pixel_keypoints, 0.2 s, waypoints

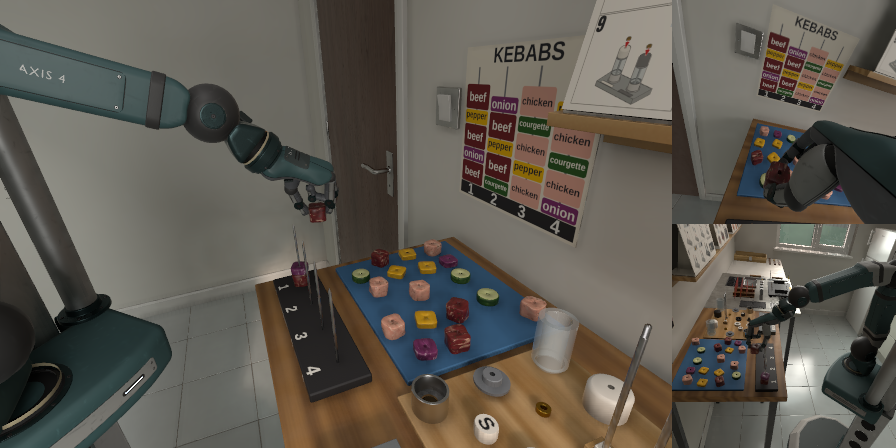R -32 -28 625, 11 67 74, 99 -7 -9, 15, tips 16 24 124, 15 65 126, 7 44 64. Base. Camera 406, -9 -91 -41

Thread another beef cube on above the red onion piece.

R447389514454473510466471514t501507499i501493498m500500501 B500500500
